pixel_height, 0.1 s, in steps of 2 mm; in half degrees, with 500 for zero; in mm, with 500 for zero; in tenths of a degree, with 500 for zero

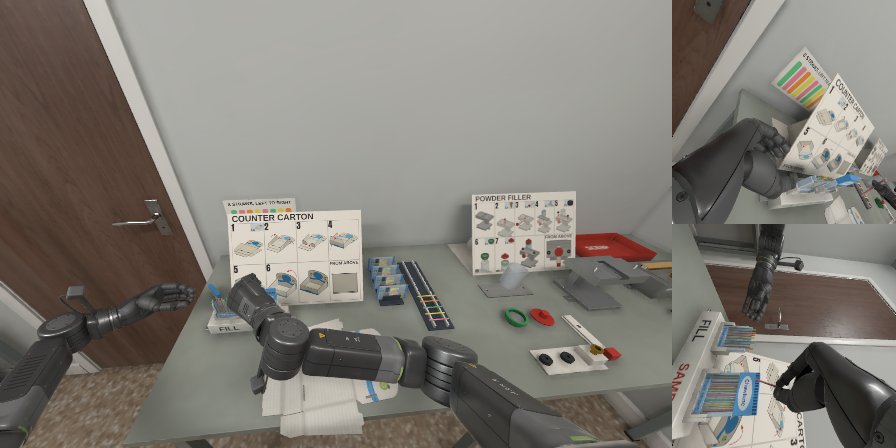R -196 440 381, -6 46 88, -93 -34 12, 0, tips 15 38 125, 17 51 125, 6 43 69, -10 41 61, -21 40 55. L -411 508 409, 98 18 11, 13 -14 -98, 30, tips 15 -24 125, 21 -69 126, 4 -69 125, -12 -70 122, -27 -72 109. Base. Camera 1438, 0 54 84, 100 -1 0

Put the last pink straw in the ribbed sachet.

R235289497516493487500t501506498i500498498m500500500r500500500l500500500 L185297465500500500499t500500500i500501500m500500500r500500500l500501500 B500500500
